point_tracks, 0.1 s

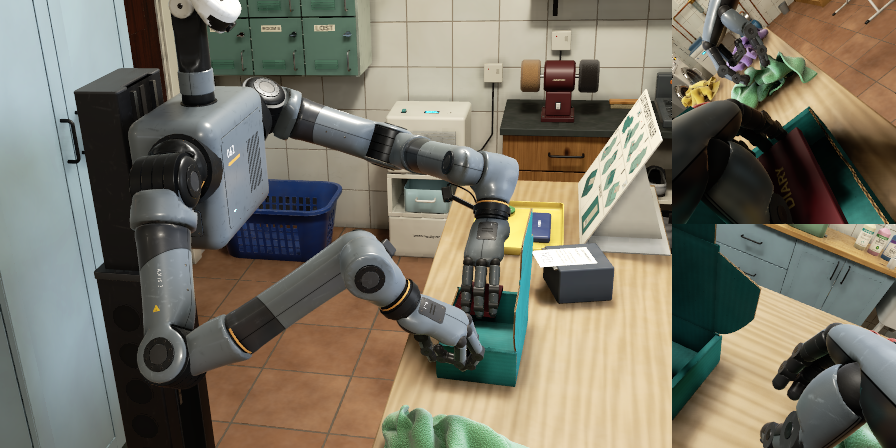R 175 205 1343, 14 75 65, 95 7 -29, 32, tips 17 22 123, 26 71 125, 6 71 124, -13 40 67. L 253 126 1543, 5 93 36, 28 -36 89, 96, tips 17 14 121, 29 -103 124, 6 -103 125, -18 -103 121. Base. Camera 1688, -5 -92 -39
0: (442.9, 301.8, 1.265)
1: (430.9, 352.9, 1.350)
2: (464.2, 356.8, 1.335)
3: (0.017, 0.022, 0.123)
4: (0.026, 0.071, 0.125)
5: (0.006, 0.071, 0.124)
6: (-0.013, 0.040, 0.067)
10: (476.7, 231.5, 1.499)
11: (480.6, 280.0, 1.594)
12: (471.8, 308.2, 1.491)
13: (0.017, 0.014, 0.121)
14: (0.029, -0.103, 0.124)
15: (0.006, -0.103, 0.125)
16: (-0.018, -0.103, 0.121)
base: (0.000, 0.000, 0.000)

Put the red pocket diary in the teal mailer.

0: (443.1, 301.7, 1.265)
1: (431.1, 352.8, 1.351)
2: (464.5, 356.7, 1.336)
3: (0.016, 0.022, 0.123)
4: (0.025, 0.071, 0.125)
6: (-0.013, 0.041, 0.066)
10: (480.1, 247.4, 1.509)
11: (483.3, 295.8, 1.600)
12: (475.6, 322.3, 1.506)
13: (0.016, 0.004, 0.123)
14: (0.030, -0.094, 0.126)
15: (0.006, -0.098, 0.125)
16: (-0.019, -0.101, 0.122)
